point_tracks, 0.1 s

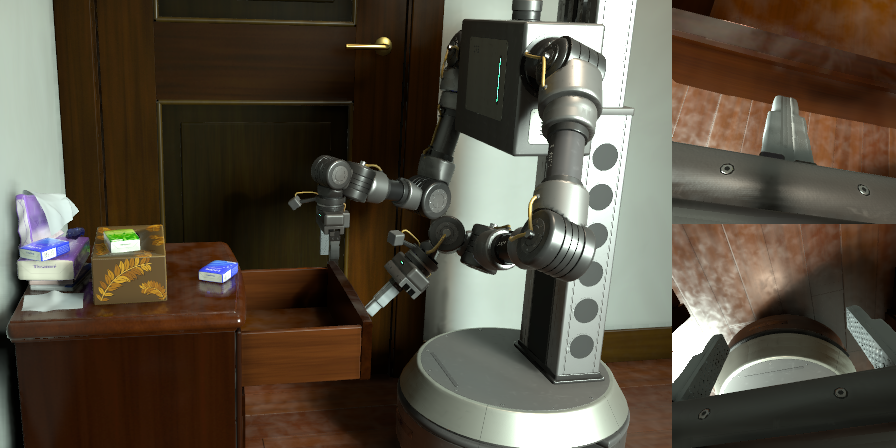R -17 80 1848, -3 96 27, -20 -27 94, 110. L 71 167 1531, -71 70 5, -20 -26 94, 0. Camera 1092, 3 -96 -27
0: (329.2, 208.0, 1.816)
1: (333.1, 265.0, 1.786)
2: (322.9, 248.3, 1.909)
10: (414.3, 265.2, 1.525)
11: (369.7, 305.3, 1.540)
12: (372.2, 309.0, 1.521)

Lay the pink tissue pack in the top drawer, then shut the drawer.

0: (329.2, 208.1, 1.816)
1: (333.1, 265.1, 1.787)
2: (322.9, 248.4, 1.909)
10: (399.3, 266.4, 1.520)
11: (354.7, 306.5, 1.535)
12: (356.9, 310.3, 1.517)
